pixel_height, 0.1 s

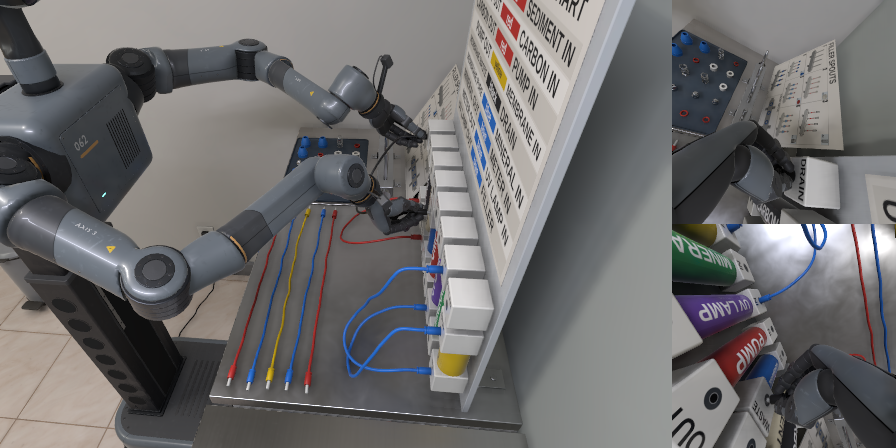R 154 575 675, 88 21 42, -20 98 -6, 4, tips 14 38 123, 24 57 125, 6 59 125, -13 51 121. L 187 513 894, 86 42 -29, 7 -65 -76, 2, tips 13 -39 123, 24 -55 125, 6 -60 126, -13 -47 119. Base. Camera 791, -2 67 74, 100 3 0

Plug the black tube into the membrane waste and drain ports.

R418211213500499500497t507530487i498481492m500489495r500500500 L420132280500500499498t508470486i498519491m500513494r500500500
